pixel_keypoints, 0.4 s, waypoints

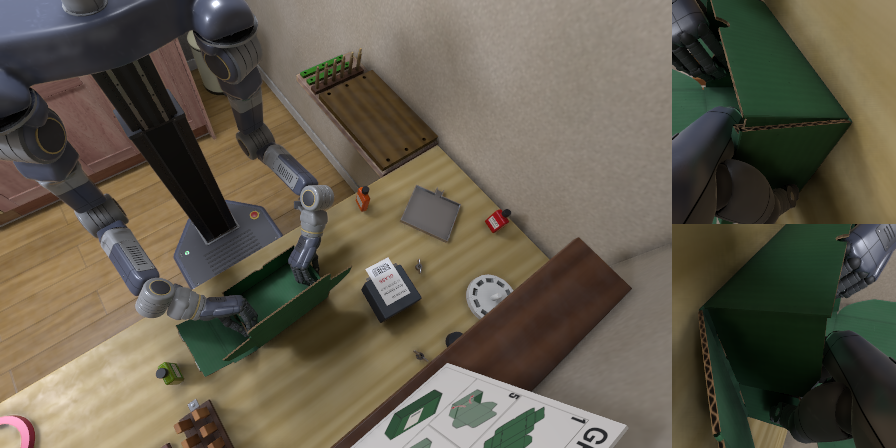R -230 274 857, 44 83 34, 78 -54 32, 0, tips 13 41 124, 21 53 125, 4 53 125, -13 53 121, -28 50 110. L -67 148 953, 37 75 55, 76 -58 28, 5, tips 13 -38 123, 21 -58 124, 4 -59 125, -13 -59 121, -29 -57 109. Base. Camera 953, 7 -42 -90

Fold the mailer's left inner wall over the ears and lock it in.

R386605505408660508414654508t512542474i498478488m501491497r501497499l500501500 L459534514478574513475579515t504488496i500505499m499503499r501501500l501501500 B500500500
